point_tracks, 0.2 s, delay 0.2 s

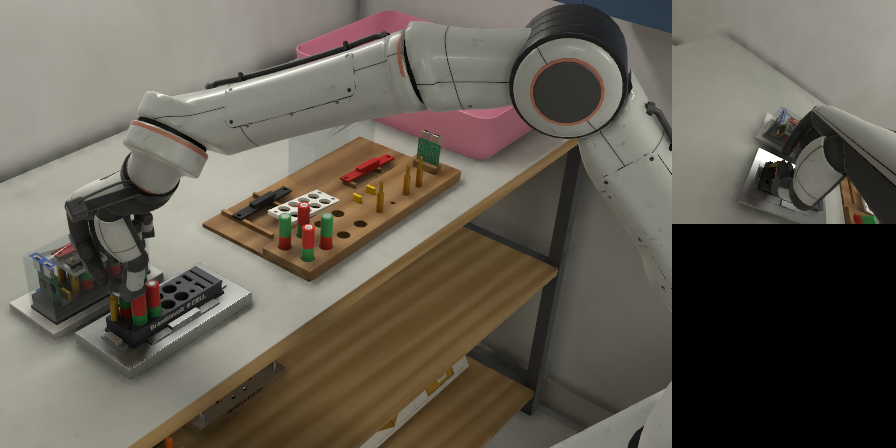R -283 82 1223, -2 86 52, -68 -39 62, 4, tips 24 49 155, 25 85 157, 9 63 100, -14 59 88, -31 57 80. Camera 1604, 4 -84 -54
0: (101.1, 205.6, 1.161)
1: (116.5, 291.8, 1.215)
2: (106.4, 283.7, 1.230)
3: (0.024, 0.049, 0.155)
4: (0.025, 0.085, 0.157)
5: (0.009, 0.063, 0.100)
6: (-0.014, 0.059, 0.088)
7: (-0.031, 0.057, 0.080)

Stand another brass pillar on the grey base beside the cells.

0: (113.2, 188.3, 1.163)
1: (128.1, 275.2, 1.217)
2: (118.0, 267.3, 1.232)
4: (0.025, 0.084, 0.157)
5: (0.009, 0.063, 0.104)
6: (-0.014, 0.058, 0.092)
7: (-0.031, 0.057, 0.083)
